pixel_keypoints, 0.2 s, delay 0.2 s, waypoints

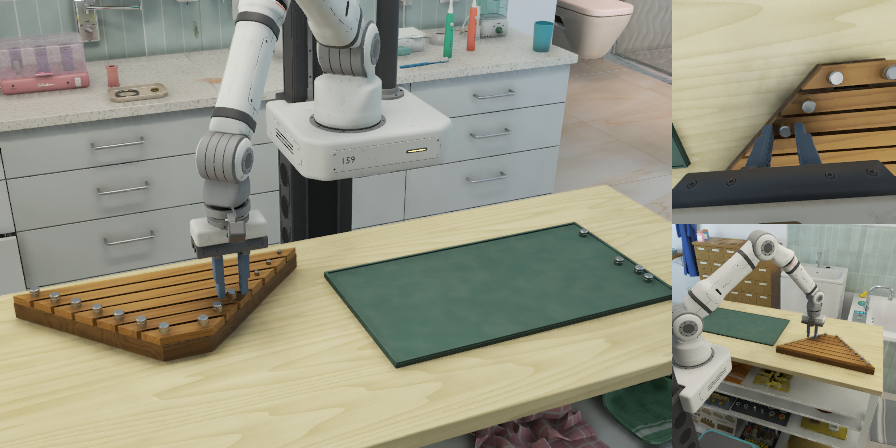R -166 101 1314, -1 89 45, -94 15 -32, 26. Base. Camera 746, 1 -89 -45

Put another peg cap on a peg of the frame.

R437461505452559504425565504 B501500500
